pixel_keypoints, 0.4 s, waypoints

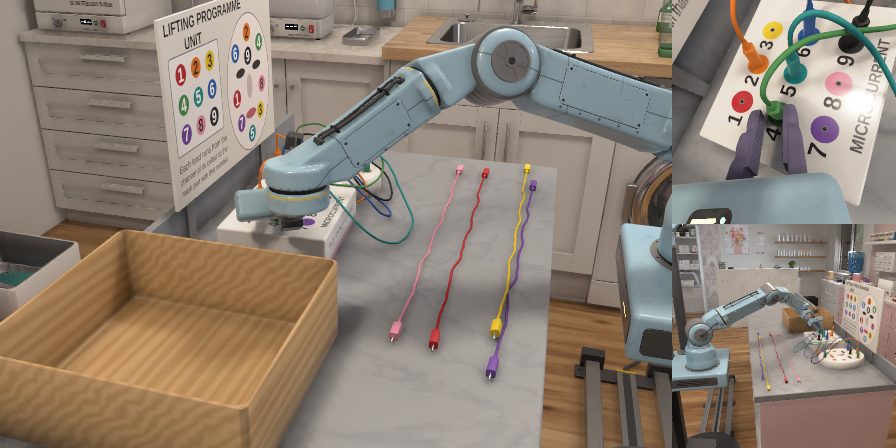R -85 -22 1124, -17 16 97, 98 -11 19, 20. Base. Camera 554, 0 -90 -44

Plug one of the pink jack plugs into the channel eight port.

R482349380465430382494428379 B500500500
